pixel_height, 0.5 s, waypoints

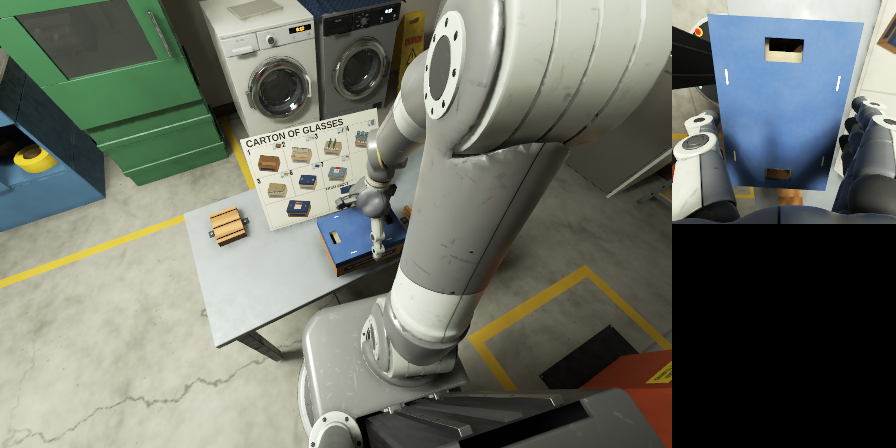R 75 664 411, -12 99 -8, -38 3 92, 152, tips 0 -99 172, 30 96 175, 0 96 175, -30 96 175. Base. Camera 772, 0 84 54, 100 0 0

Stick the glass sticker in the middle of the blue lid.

R362217154t500501500i500499501m500500501r500500500 B500500500
